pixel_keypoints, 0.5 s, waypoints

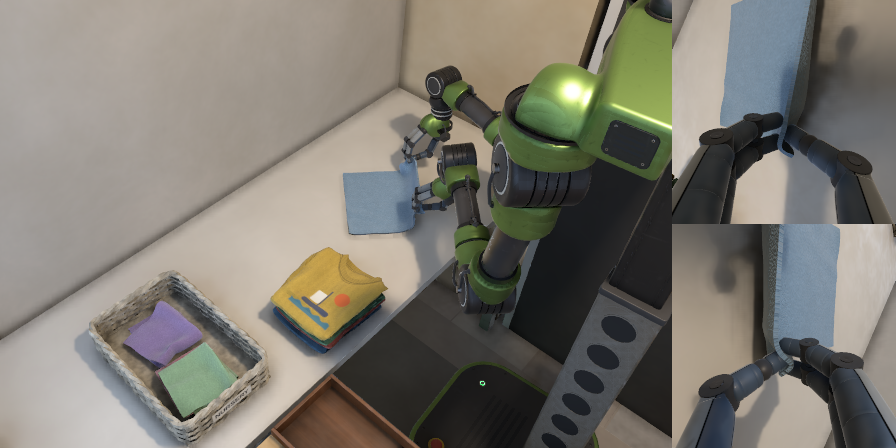R 212 -188 1807, -58 75 32, -75 -35 -56, 0, tips 0 -4 141, 12 4 143, -12 4 144. L 223 -47 1668, -54 36 76, 84 32 44, 0, tips 0 8 142, 12 -9 145, -12 -7 144. Base. Camera 2050, 1 -70 -72

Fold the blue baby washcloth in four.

R612362513588415513583410514t500520487i500484491m500483490 L630457518600486514594481514t500476485i500522489m500519490 B500500500
